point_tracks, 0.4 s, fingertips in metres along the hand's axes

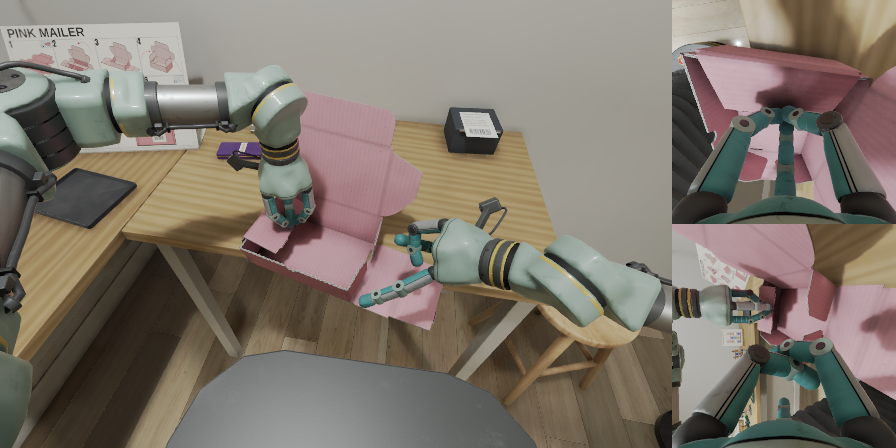R 95 24 524, -66 -15 74, 15 93 33, 88, tips 0 29 101, -12 -7 121, -97 56 127. L -86 -11 633, 0 66 75, -22 -73 65, 0, tips 0 5 144, 1 -6 146, -8 -1 146. Base. Head 8 48. Camera 1339, 0 -67 -75
0: (466.5, 254.9, 0.436)
1: (391.4, 205.9, 0.507)
2: (397.9, 268.2, 0.542)
3 thumb: (0.000, 0.029, 0.101)
4 index: (-0.012, -0.007, 0.121)
5 middle: (-0.097, 0.056, 0.127)
10: (282.3, 168.3, 0.543)
11: (289.3, 213.8, 0.639)
12: (290.7, 221.3, 0.626)
13 thumb: (0.000, 0.005, 0.144)
14 index: (0.001, -0.006, 0.146)
15 middle: (-0.008, -0.001, 0.146)
base: (0.000, 0.000, 0.000)
head: (0.140, 0.839)

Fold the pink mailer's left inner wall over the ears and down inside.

0: (474.5, 263.1, 0.479)
1: (394.6, 217.9, 0.494)
2: (396.6, 263.8, 0.567)
3 thumb: (0.000, 0.029, 0.102)
4 index: (-0.013, -0.007, 0.119)
5 middle: (-0.098, 0.056, 0.127)
10: (282.1, 169.1, 0.544)
11: (288.0, 208.8, 0.651)
12: (291.6, 228.1, 0.618)
13 thumb: (0.000, -0.016, 0.131)
14 index: (-0.024, 0.013, 0.122)
15 middle: (0.022, 0.013, 0.122)
base: (0.000, 0.000, -0.001)
